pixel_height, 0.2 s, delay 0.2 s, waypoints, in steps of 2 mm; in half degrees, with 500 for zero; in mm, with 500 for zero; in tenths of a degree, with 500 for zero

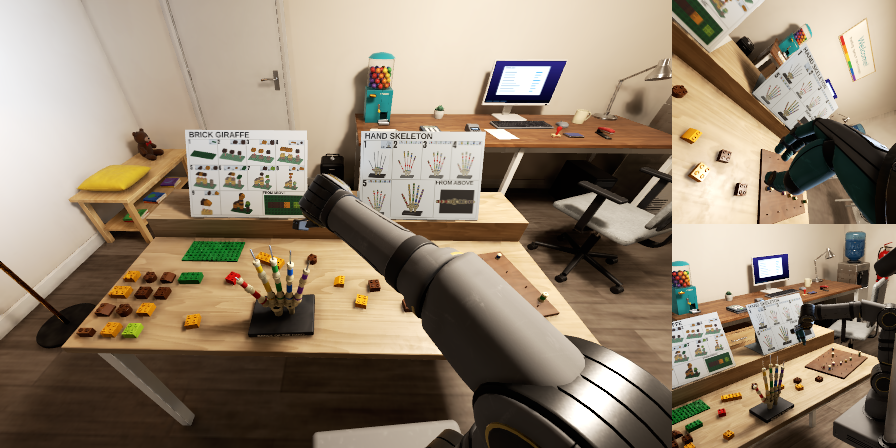R 61 381 421, 23 97 1, 40 -11 91, 25, tips 12 21 105, 20 58 105, 5 59 106. Base. Camera 1415, 0 62 79, 100 0 0

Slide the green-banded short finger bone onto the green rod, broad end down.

R393248505502509505501t500500500i500500500m500500500 B500500500
